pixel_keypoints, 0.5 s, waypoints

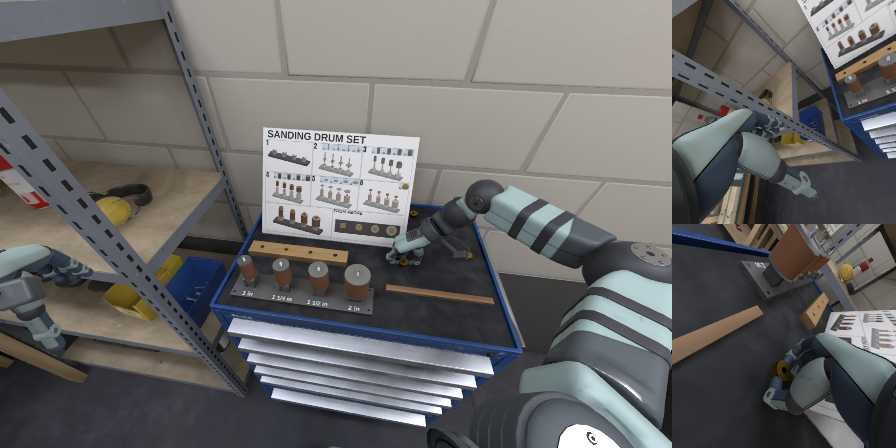R 178 107 683, 0 73 68, -100 -5 5, 11, tips 15 22 90, 15 55 91, 5 37 60, -8 34 53. L -318 95 303, 0 72 69, 39 64 -67, 81, tips 13 10 103, 18 -89 104, 3 -89 105, -11 -90 102. Base. Camera 548, 0 -73 -68

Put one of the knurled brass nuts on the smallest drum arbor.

R548493430546545439538545437t500507498i501491497m500500496r500500497 L138512498 B500500500
